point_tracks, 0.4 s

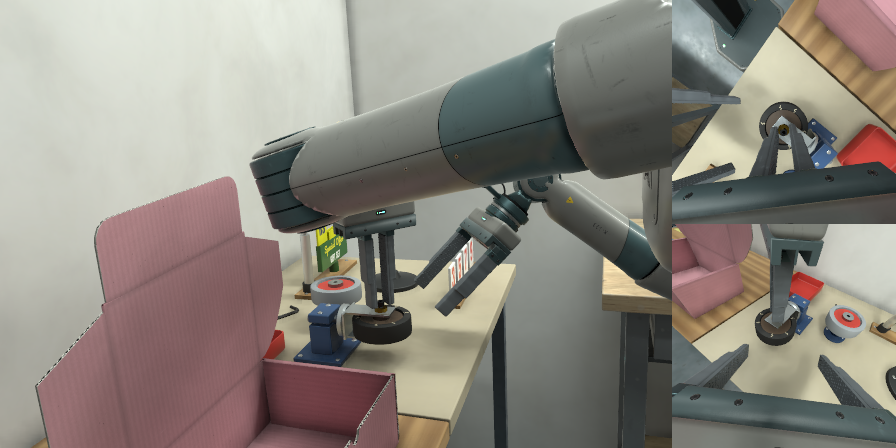R 169 119 1107, -67 74 9, -13 -23 96, 128. L 73 124 1068, 8 97 24, -91 17 -39, 20. Base. Camera 494, -8 -97 -24
0: (479.8, 240.5, 1.096)
1: (444.9, 306.8, 1.035)
2: (421.2, 278.1, 1.178)
10: (374.1, 227.7, 1.039)
11: (368.3, 299.6, 1.060)
12: (389.3, 294.4, 1.075)
base: (0.000, 0.000, 0.000)

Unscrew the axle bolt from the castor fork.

0: (479.7, 240.5, 1.096)
1: (444.8, 306.8, 1.035)
2: (421.2, 278.1, 1.178)
10: (373.8, 227.8, 1.038)
11: (368.7, 295.4, 1.079)
12: (389.1, 298.8, 1.056)
